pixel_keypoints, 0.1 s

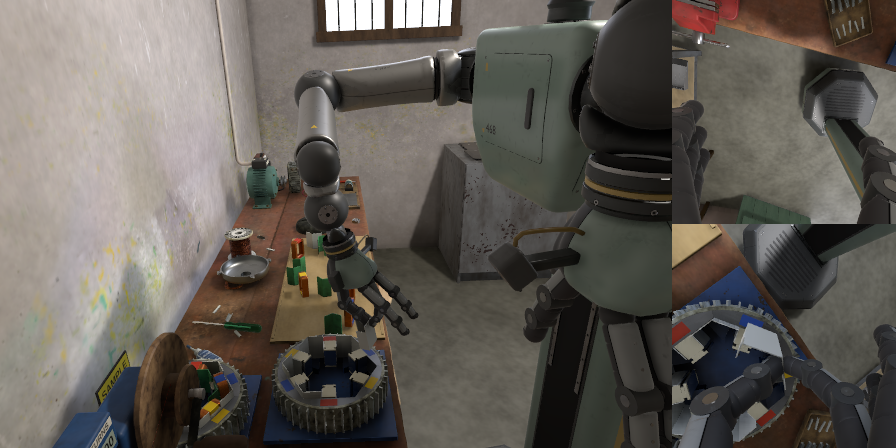R 62 179 831, 34 88 33, 81 -10 -58, 0, tips 0 -8 144, 23 80 144, 0 4 146, -23 80 145. L 197 122 338, 4 92 38, -16 -37 92, 126, tips 0 76 145, 23 -74 147, 0 -74 147, -23 -74 147. Base. Camera 649, -4 -92 -38

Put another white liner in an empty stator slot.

R511577481528659480537659480t500511495i500500500m500482491r500500500 L785523500 B500500500
